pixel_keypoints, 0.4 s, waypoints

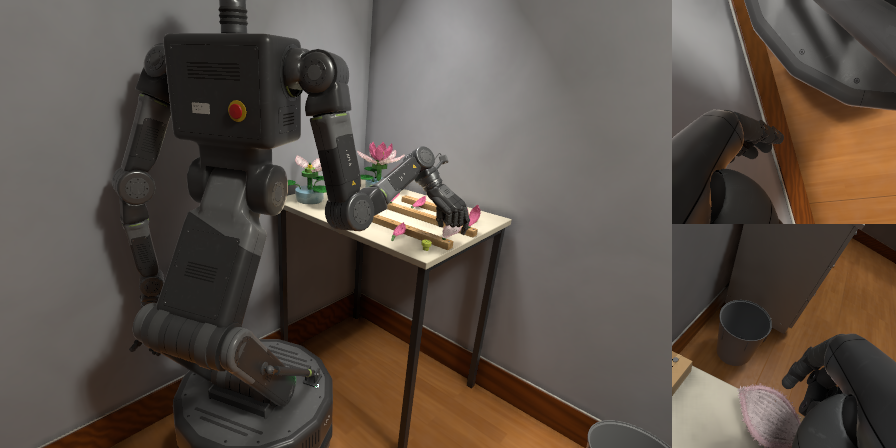R 347 9 1217, 13 86 50, 69 29 -66, 39, tips 15 10 124, 15 84 125, 7 43 74, -10 40 66, -21 39 59. L -589 390 1263, -36 89 -28, -22 -38 -90, 96, tips 15 12 123, 21 -106 124, 4 -106 125, -13 -107 122, -28 -104 102. Base. Camera 1256, 3 -93 -36

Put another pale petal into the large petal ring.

R615451501607501499622508504t500505500i500495500m500500500r500500500l500500500 L329631500 B500500500
